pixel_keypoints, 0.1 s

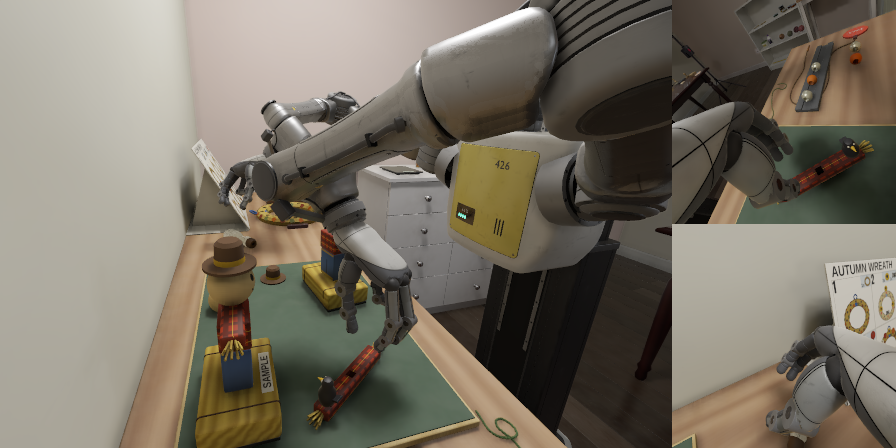R -269 -59 842, -30 94 -15, -85 -19 49, 50, tips 13 18 134, 26 84 136, 7 83 136, -11 43 71. L 43 147 440, -8 97 24, -82 -21 54, 32, tips 15 -27 134, 25 -75 135, 7 -75 135, -11 -44 72. Base. Camera 1156, 3 -95 -31

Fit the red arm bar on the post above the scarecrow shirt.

R413403500408469498388462502t500500500i500500500m500500500r500500500 L540537503513648505548672500t500500500i500501500m500500500r500500500 B500500500
